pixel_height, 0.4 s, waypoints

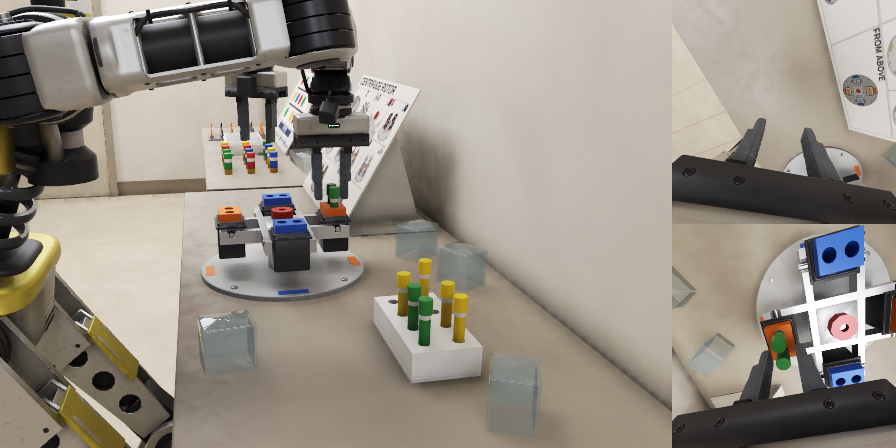R -8 245 1029, 0 100 0, -98 0 -20, 30. L -151 196 1289, 0 100 0, 91 0 -40, 46. Base. Camera 367, 0 28 96, 100 0 0

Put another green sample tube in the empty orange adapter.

R330173152500500500500 L257134172501501500500 B500500500
